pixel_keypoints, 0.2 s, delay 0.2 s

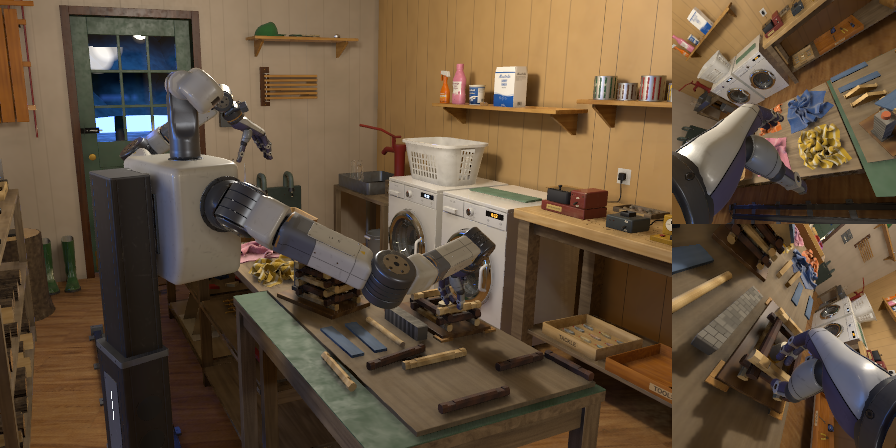R 321 211 1647, 17 92 35, -43 -25 87, 30, tips 15 25 124, 24 69 126, 6 69 126, -10 40 65, -22 39 59. L -268 -219 2005, 0 97 23, -77 15 -62, 96, tips 15 12 123, 21 -106 124, 4 -106 125, -13 -107 122, -28 -104 102. Base. Camera 685, 0 -97 -23

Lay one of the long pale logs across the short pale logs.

R605560454615626456605617452t500500500i500501500m500500500r500500500l500500500 L417345500 B500500500
